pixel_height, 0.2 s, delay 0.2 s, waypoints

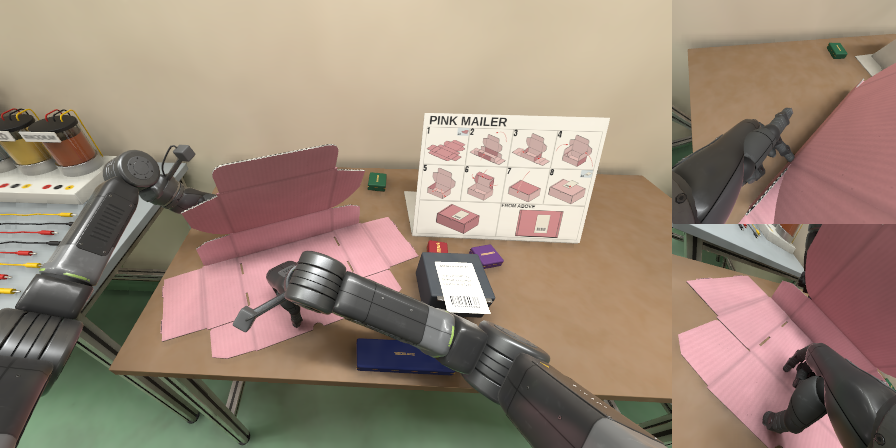R -99 526 310, -1 100 1, -56 -1 83, 45, tips 17 4 124, 15 85 125, 6 44 73, -10 41 64, -21 39 58. L -236 470 458, 56 72 -42, -14 -41 -90, 0, tips 65 -96 80, 23 -54 126, 5 -67 102, -9 -33 67, -22 -33 62. Base. Head 0 42. Camera 543, 0 69 72, 100 0 0

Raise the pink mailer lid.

R288307003501501500502t498500500i500504500m500500500r501500499l500500499 L234239075512507518500t499500500i500501499m499499500r500500500l499500501 B500500500
